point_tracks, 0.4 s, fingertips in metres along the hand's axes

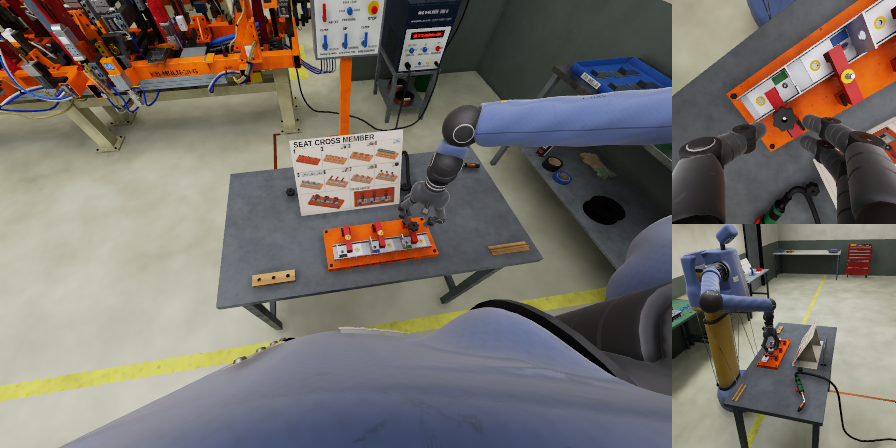R 284 -18 845, 0 53 85, -88 -40 25, 45, tips 0 -35 177, 15 33 178, -15 33 178. Base. Head -8 58. Camera 843, 0 -53 -85
0: (427.5, 196.5, 0.743)
1: (425.4, 221.5, 0.837)
2: (407.4, 214.2, 0.853)
3 thumb: (0.000, -0.035, 0.177)
4 index: (0.015, 0.033, 0.178)
5 middle: (-0.015, 0.033, 0.178)
base: (0.000, 0.000, 0.000)
head: (-0.139, 1.013)

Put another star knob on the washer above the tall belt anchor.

0: (425.9, 179.4, 0.768)
1: (424.2, 201.8, 0.871)
2: (406.1, 202.6, 0.869)
3 thumb: (0.000, -0.035, 0.176)
4 index: (0.015, 0.034, 0.178)
